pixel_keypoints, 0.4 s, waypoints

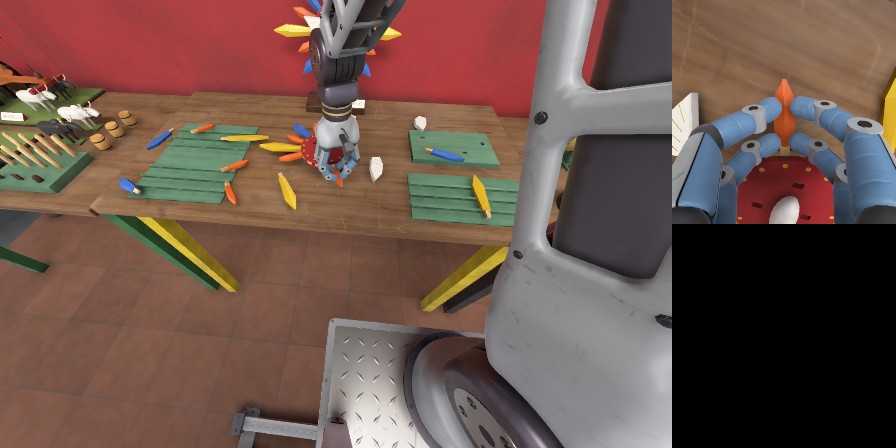R 3 -137 579, 1 58 82, -95 25 -17, 7, tips 18 -9 144, 18 14 145, -18 12 145, -18 -11 145. Base. Camera 1299, 0 -56 -83

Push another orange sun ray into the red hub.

R499350514502413512495415514t500527482i500461473m500460471r500540471 B500501500
